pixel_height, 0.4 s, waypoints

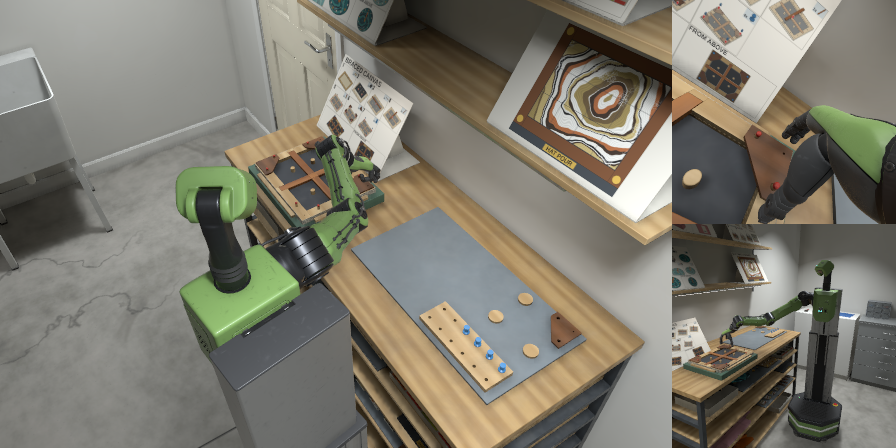R 10 1213 1435, 1 100 0, 87 -1 49, 93, tips 15 -8 124, 24 100 125, 6 101 125, -10 41 64. Base. Camera 1294, -4 70 72, 100 6 0

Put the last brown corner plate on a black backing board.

R359182085500500500499t500500500i500501501r500500502 B500500500
